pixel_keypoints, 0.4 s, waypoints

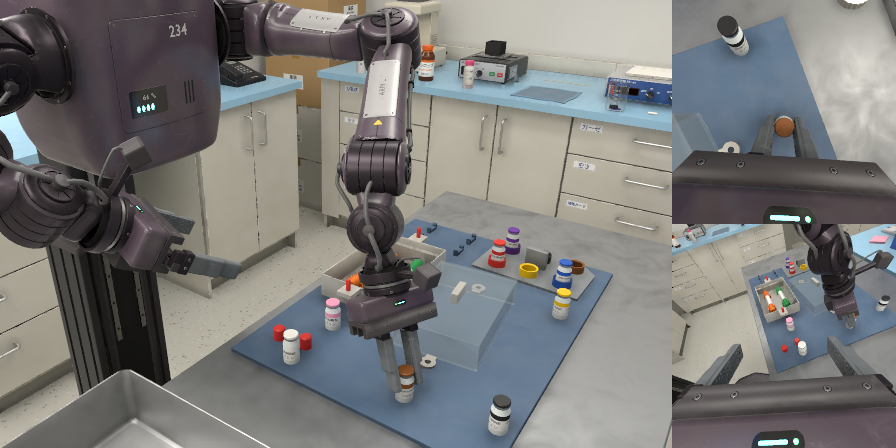R -164 28 754, 63 22 74, 62 44 -65, 110. L 92 206 805, 19 98 8, -88 20 -44, 23. Base. Camera 1420, 0 -90 -43

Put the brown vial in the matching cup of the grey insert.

R284501500 L552579490557716492581703490 B500500500
